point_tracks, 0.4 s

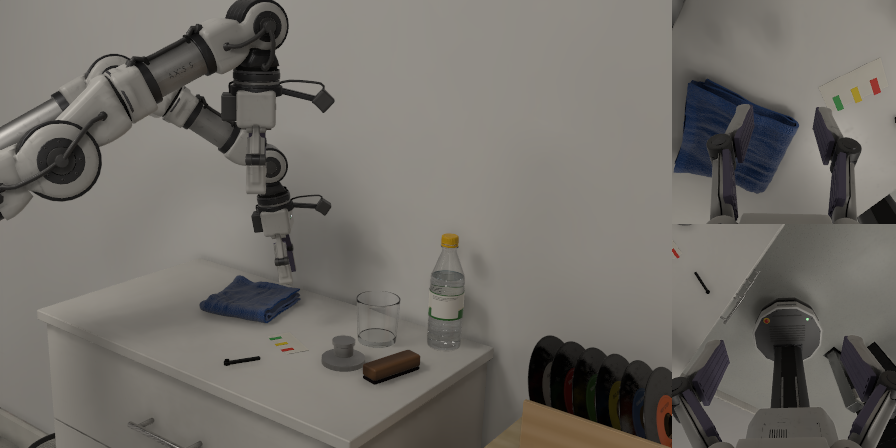R -111 -55 1216, -3 96 27, 7 28 -96, 96. L -95 93 1702, 16 95 28, -5 30 -95, 55. Camera 672, 2 -96 -28
0: (255.6, 97.5, 1.183)
1: (256.3, 174.4, 1.271)
2: (254.8, 193.8, 1.160)
10: (275.5, 212.2, 1.668)
11: (284.4, 277.3, 1.667)
12: (288.4, 264.0, 1.738)

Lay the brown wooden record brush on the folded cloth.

0: (255.8, 97.7, 1.183)
1: (256.6, 174.5, 1.271)
2: (255.0, 194.0, 1.160)
10: (287.9, 228.9, 1.569)
11: (310.1, 294.9, 1.573)
12: (304.6, 280.4, 1.643)
